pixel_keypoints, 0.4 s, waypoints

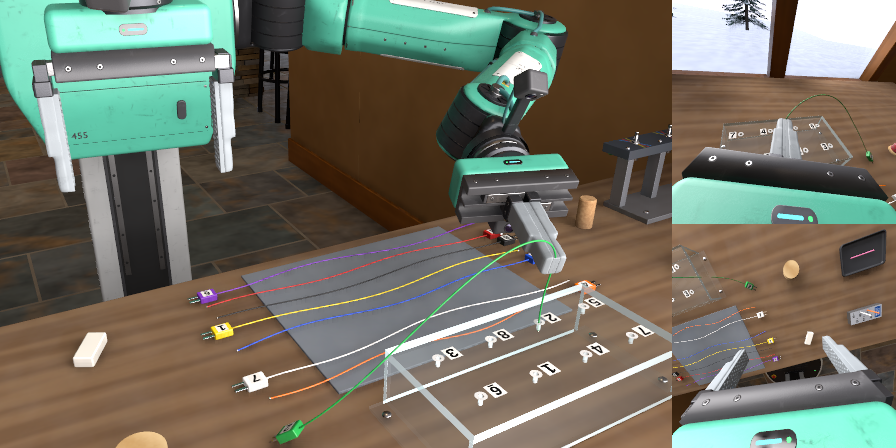R -149 -47 520, 0 91 42, -93 15 -33, 110. L 188 29 583, 15 67 -73, -99 7 -14, 0. Camera 402, 0 -91 -42

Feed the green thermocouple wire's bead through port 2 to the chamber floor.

R292173500392395500225424500 L660431502694559504719554504
